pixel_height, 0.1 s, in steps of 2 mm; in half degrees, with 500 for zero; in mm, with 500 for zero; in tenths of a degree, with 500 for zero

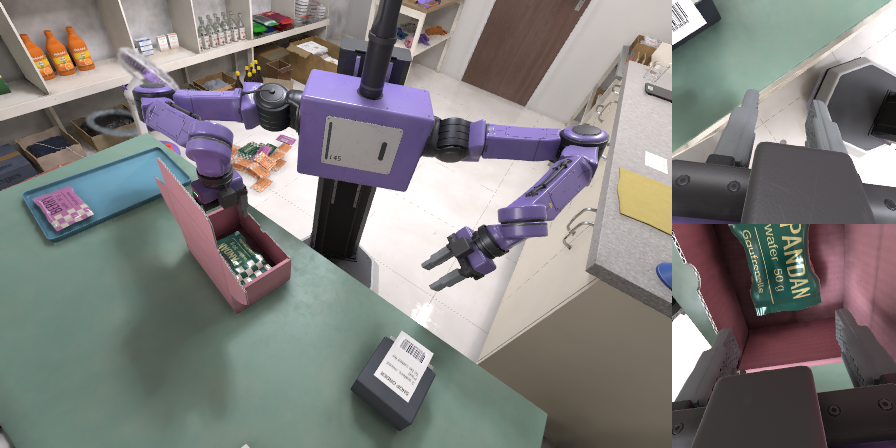R -187 584 503, 0 100 0, -73 0 -69, 88. L 296 568 378, -54 84 -8, -16 0 99, 44. Base. Camera 1502, 10 74 66, 99 -14 0

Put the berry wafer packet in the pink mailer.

R207200456501499500500 L432274467 B500500500
